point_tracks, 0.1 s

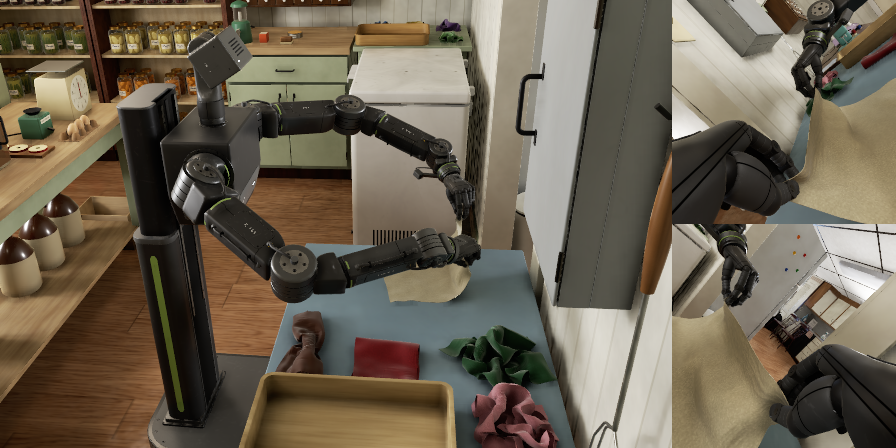R 308 93 1553, 35 64 69, 64 -70 33, 0, tips 13 37 103, 19 47 106, 5 46 104, -8 36 47, -18 35 43. L 337 -22 1766, 17 98 5, -27 -1 96, 0, tips 13 -36 103, 20 -46 105, 5 -45 104, -9 -36 47, -18 -35 42. Base. Camera 1675, -3 -88 -47
0: (453.3, 230.1, 1.471)
1: (462.1, 265.0, 1.550)
2: (466.9, 259.0, 1.556)
3: (0.013, 0.037, 0.103)
4: (0.019, 0.047, 0.106)
5: (0.005, 0.046, 0.104)
6: (-0.008, 0.036, 0.047)
7: (-0.018, 0.035, 0.043)
10: (452.4, 171.0, 1.759)
11: (457.6, 214.8, 1.776)
12: (461.0, 214.8, 1.756)
13: (0.013, -0.036, 0.103)
14: (0.020, -0.046, 0.105)
15: (0.005, -0.045, 0.104)
16: (-0.009, -0.036, 0.047)
17: (-0.018, -0.035, 0.042)
base: (0.000, 0.000, 0.000)

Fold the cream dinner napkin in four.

0: (453.3, 230.1, 1.473)
1: (462.1, 264.9, 1.552)
2: (466.9, 258.9, 1.558)
3: (0.014, 0.042, 0.101)
4: (0.018, 0.043, 0.103)
5: (0.004, 0.043, 0.103)
6: (-0.009, 0.037, 0.047)
10: (452.8, 171.0, 1.761)
11: (458.0, 214.7, 1.778)
12: (461.4, 214.7, 1.758)
13: (0.013, -0.042, 0.101)
14: (0.019, -0.041, 0.103)
15: (0.005, -0.042, 0.103)
17: (-0.018, -0.035, 0.043)
